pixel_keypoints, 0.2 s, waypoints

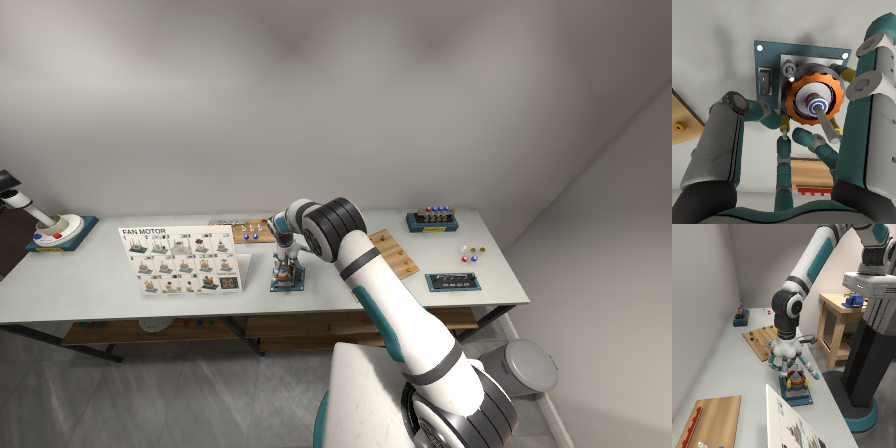R -190 163 1000, 0 65 76, -68 -56 47, 19, tips 0 -18 132, 110 -36 132, 11 14 133, -10 14 133, -108 -35 133. Base. Camera 1808, 0 -65 -76

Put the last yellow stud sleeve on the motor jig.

R454522478462553476455542483t500500500i503499497m501501500r499501500l497499497 B500500500
